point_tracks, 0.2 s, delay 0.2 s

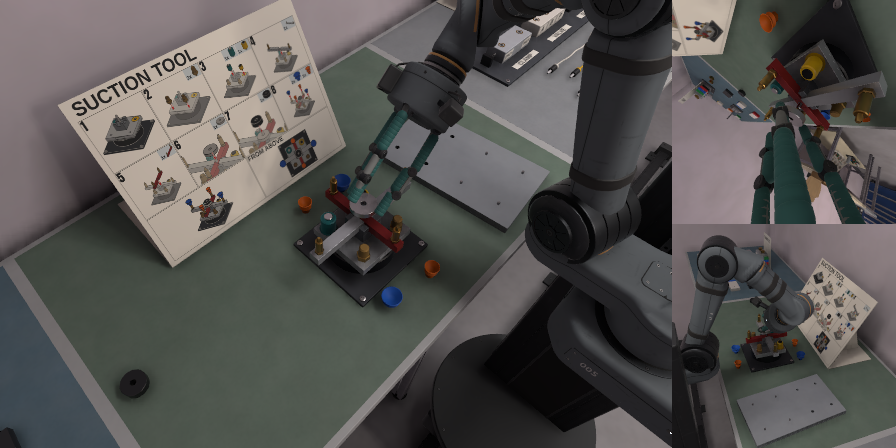R 44 -43 681, -52 83 19, 43 6 90, 49. Camera 675, 0 -58 -82
0: (407.2, 126.2, 0.658)
1: (354.8, 192.1, 0.650)
2: (371.9, 197.5, 0.712)

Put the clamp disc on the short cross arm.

0: (406.8, 129.5, 0.664)
1: (359.8, 196.2, 0.673)
2: (367.4, 198.5, 0.701)
